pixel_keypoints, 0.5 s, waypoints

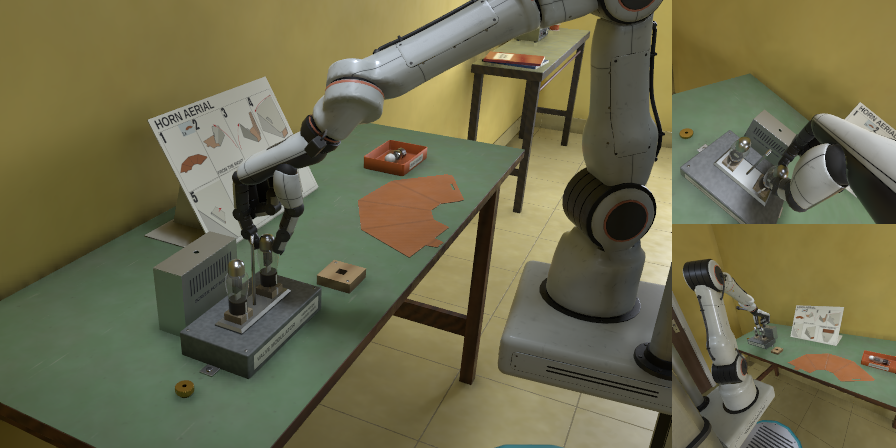R -113 27 1132, -3 92 40, -93 -17 32, 7, tips 23 47 176, 22 87 178, 9 64 90, -14 61 79, -31 59 72. Camera 667, 2 -90 -43

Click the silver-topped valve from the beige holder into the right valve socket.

R431424502437528503426525501t503540483i507462483m500500500r499500500l501500500
